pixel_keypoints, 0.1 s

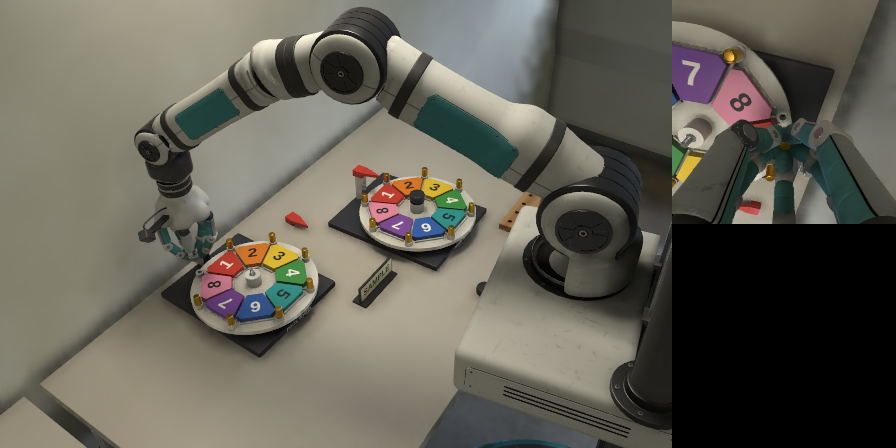R -270 52 1248, 7 77 64, -19 -62 77, 6, tips 0 -10 146, 11 -3 146, 7 9 146, -7 9 146, -10 -3 146. Base. Camera 912, -7 -77 -63

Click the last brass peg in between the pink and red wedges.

R345470502359554497359532507t500524483i470511474m480472472r518472473l532510472 B500500500
